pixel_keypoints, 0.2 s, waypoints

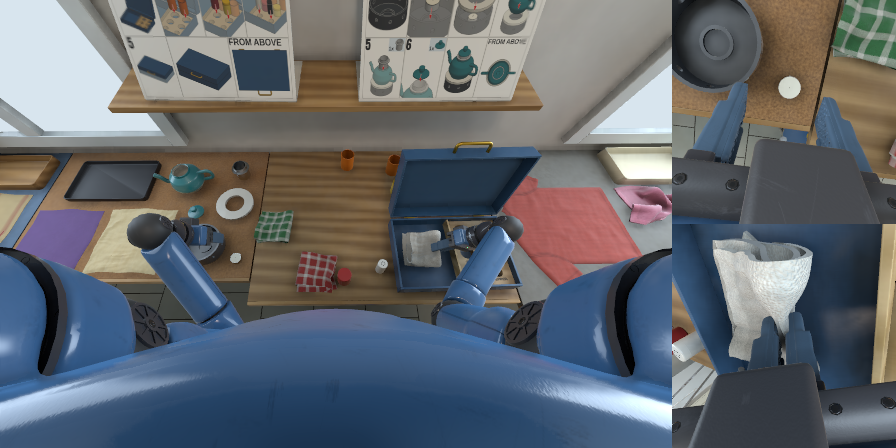R 352 83 848, -56 31 77, 83 23 51, 9. L -380 43 719, 0 12 99, 100 0 0, 61. Base. Head 0 63. Camera 846, 0 -45 -89

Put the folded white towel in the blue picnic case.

R633519509599534513602536506 L347515500 B500500500
